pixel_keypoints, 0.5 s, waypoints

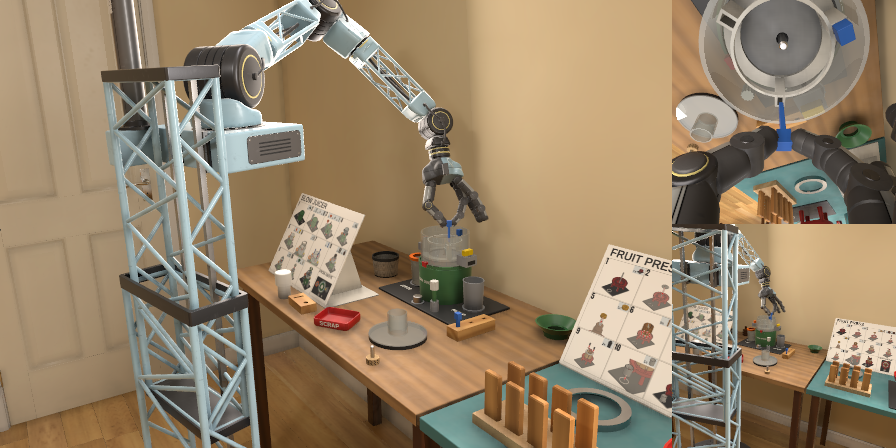R 321 -14 1751, 12 99 -8, 99 -12 2, 8, tips 0 -16 175, 30 96 176, 0 14 177, -30 94 176. Camera 707, -5 -97 -25

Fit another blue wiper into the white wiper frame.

R604433499607495500613493500t500518492i500500500m500472486r500501500
